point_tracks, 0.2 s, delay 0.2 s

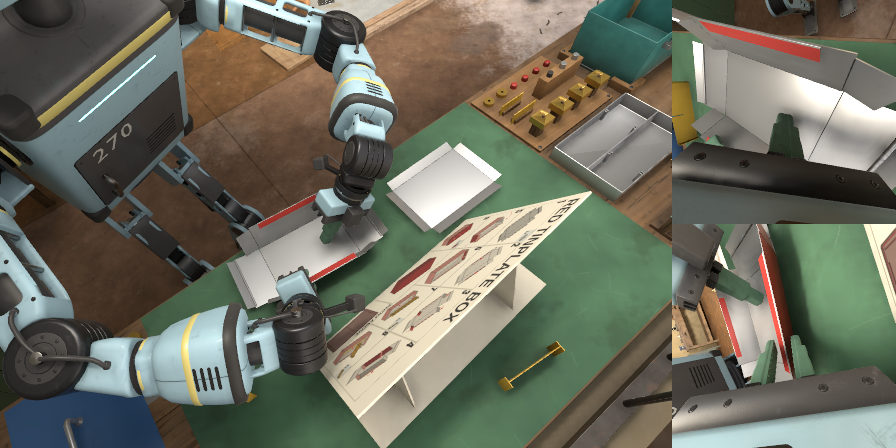R -55 110 733, -3 -24 97, 43 87 23, 21. L -19 26 811, -36 69 63, 77 -16 61, 0. Base. Camera 725, -10 -50 -86
0: (302.9, 309.8, 0.616)
1: (301.1, 271.9, 0.728)
2: (310.7, 290.1, 0.738)
10: (347.3, 193.5, 0.735)
11: (329.5, 234.7, 0.817)
12: (322.0, 236.5, 0.805)
base: (0.000, 0.000, 0.000)

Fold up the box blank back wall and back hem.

0: (304.8, 311.9, 0.612)
1: (305.0, 278.2, 0.726)
2: (309.7, 287.1, 0.731)
10: (347.4, 198.3, 0.749)
11: (330.4, 238.1, 0.832)
12: (323.0, 240.0, 0.820)
